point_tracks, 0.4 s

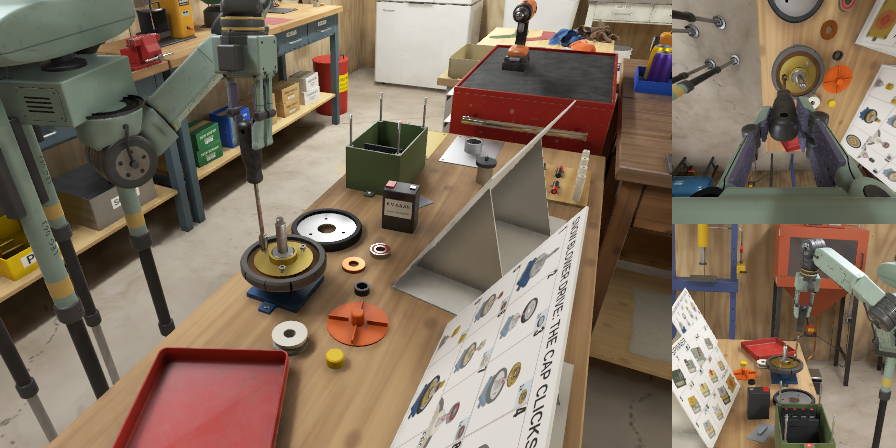R -137 -143 776, 0 93 37, 91 15 -38, 31. Base. Camera 570, -2 -85 -53
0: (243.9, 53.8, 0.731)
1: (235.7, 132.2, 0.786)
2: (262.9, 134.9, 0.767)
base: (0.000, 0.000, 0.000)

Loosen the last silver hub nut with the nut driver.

0: (247.7, 50.3, 0.727)
1: (245.3, 126.9, 0.793)
2: (254.0, 132.9, 0.760)
